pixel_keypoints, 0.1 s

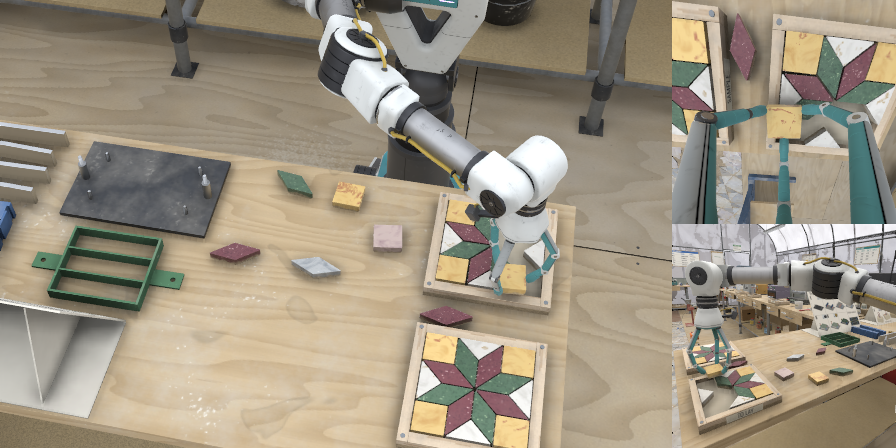R 305 91 1679, 1 61 79, 58 -65 49, 57, tips 0 -35 199, 31 18 199, -29 17 199. Base. Camera 1446, -1 -61 -79

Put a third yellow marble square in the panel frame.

R681515500662594502680558498t500508499i489492497m507496498 B478546469
